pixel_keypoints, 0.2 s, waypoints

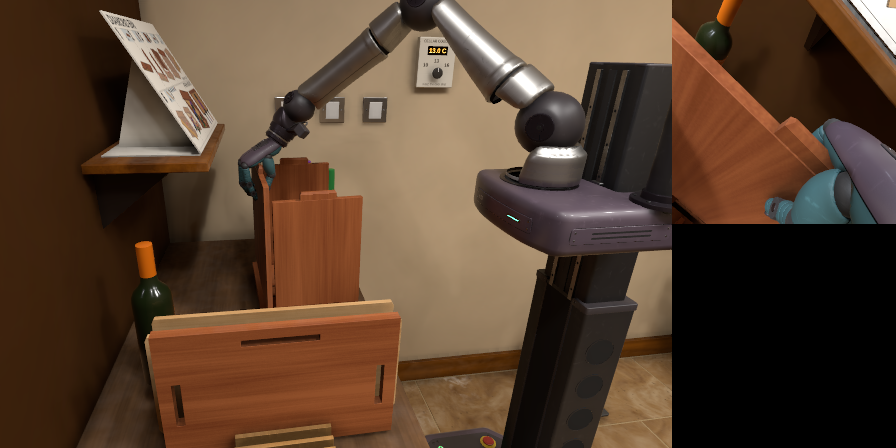R -194 -73 1065, -4 92 40, -92 13 -38, 5, tips 15 30 124, 21 51 125, 4 49 126, -13 47 121, -27 49 109. Base. Camera 631, 2 -93 -37

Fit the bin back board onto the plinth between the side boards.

R421385501426457499419458502t499542478i497475486m501483489r501495498l500500500 B500500500
